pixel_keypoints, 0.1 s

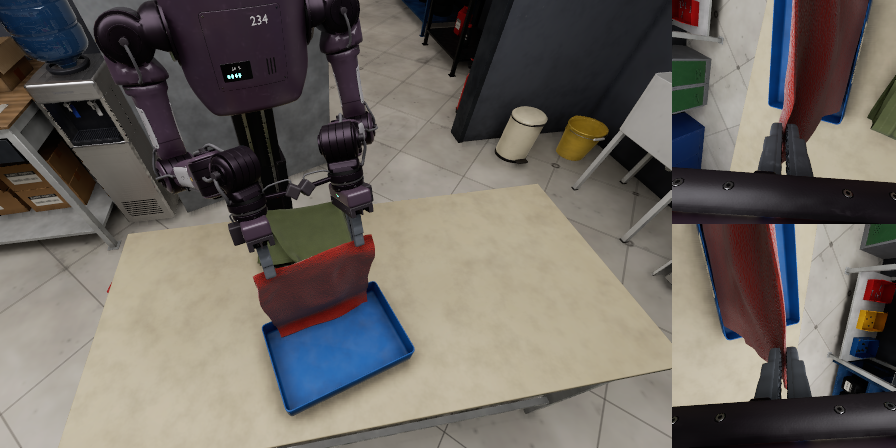R -132 92 625, 19 90 39, 35 31 -88, 5. L 46 32 675, 19 90 39, -35 -31 88, 4. Base. Camera 867, 0 -64 -77

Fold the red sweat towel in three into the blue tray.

R418497490434573496437585488 L514452490522528490526533498 B500500500
